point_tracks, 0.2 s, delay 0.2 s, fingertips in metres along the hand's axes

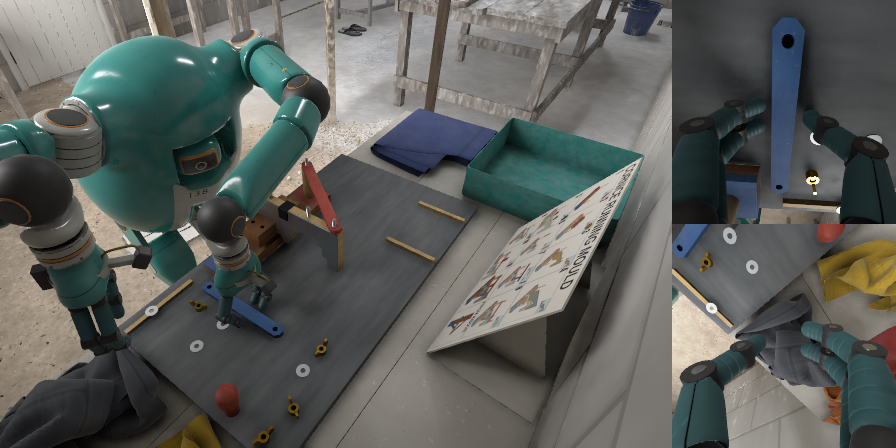R -305 140 579, 1 74 67, 31 64 -70, 34, tips 0 -27 145, 12 25 146, -12 24 146. L -167 165 799, 3 73 68, -57 57 -59, 36, tips 0 27 145, 12 -26 146, -12 -26 146. Base. Camera 686, -2 -74 -67
0: (77.8, 265.8, 0.498)
1: (115.5, 308.7, 0.598)
2: (113.3, 340.4, 0.560)
3 thumb: (0.000, -0.027, 0.145)
4 index: (0.012, 0.025, 0.146)
5 middle: (-0.012, 0.024, 0.146)
10: (235.2, 268.0, 0.718)
11: (237.0, 319.9, 0.783)
12: (257.4, 299.5, 0.816)
13 thumb: (0.000, 0.027, 0.145)
14 index: (0.012, -0.026, 0.146)
15 middle: (-0.012, -0.026, 0.146)
base: (0.000, 0.000, 0.000)

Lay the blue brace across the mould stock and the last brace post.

0: (77.9, 266.2, 0.498)
1: (115.6, 308.9, 0.598)
2: (113.4, 340.7, 0.560)
5 middle: (-0.012, 0.025, 0.146)
10: (235.8, 268.8, 0.719)
11: (239.1, 318.9, 0.787)
12: (256.5, 301.4, 0.815)
13 thumb: (0.000, 0.020, 0.145)
14 index: (0.012, -0.019, 0.146)
15 middle: (-0.012, -0.018, 0.146)
